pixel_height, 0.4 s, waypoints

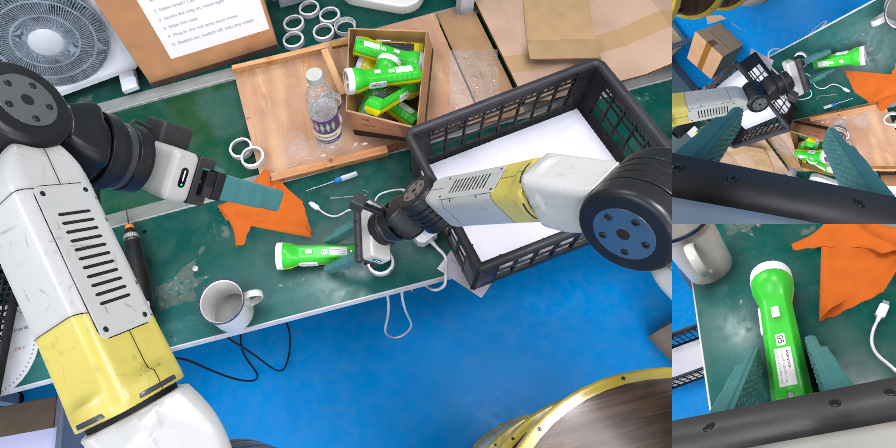R -135 953 393, -72 70 -2, -1 1 100, 49. L -182 516 304, 44 86 25, -82 27 51, 91. Camera 976, -12 89 43, 99 13 0

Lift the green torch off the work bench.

R331253022500500501480 L240187459543586525500
